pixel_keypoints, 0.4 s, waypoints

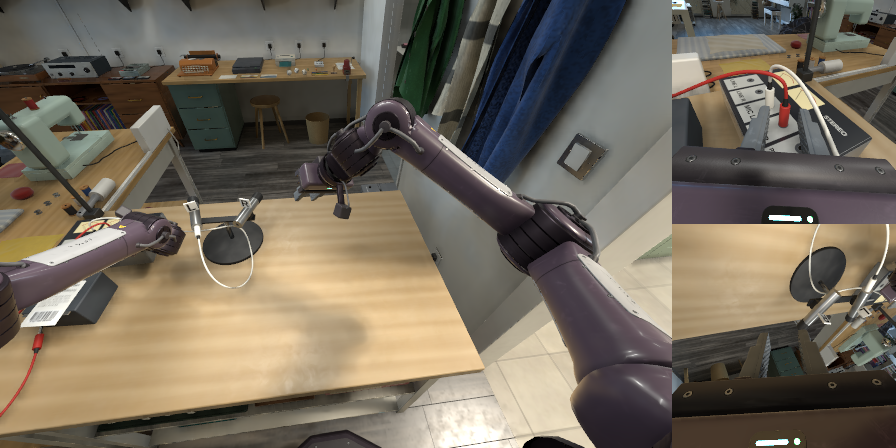R -72 -68 609, -51 26 82, -84 7 -54, 32. L -602 22 711, -90 -8 43, 37 -65 66, 32. Base. Head -7 45. Camera 633, 0 -71 -71

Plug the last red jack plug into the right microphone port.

R494425500 L301497399285483411266503407 B500500500
